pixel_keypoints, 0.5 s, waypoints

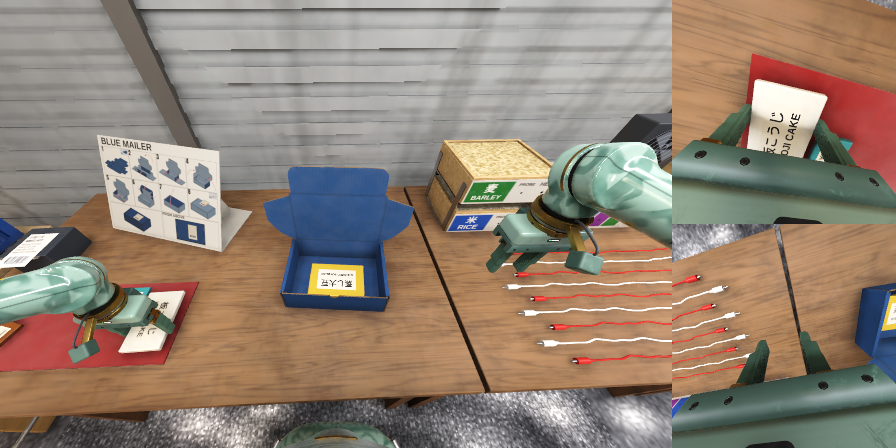R 334 80 437, 0 68 73, -100 2 -1, 44. L -434 243 516, 1 70 72, -100 5 -4, 86. Base. Head 0 46. Camera 567, 0 -69 -72

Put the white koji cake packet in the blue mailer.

R711497499 L250591372272634398321633391 B500500500
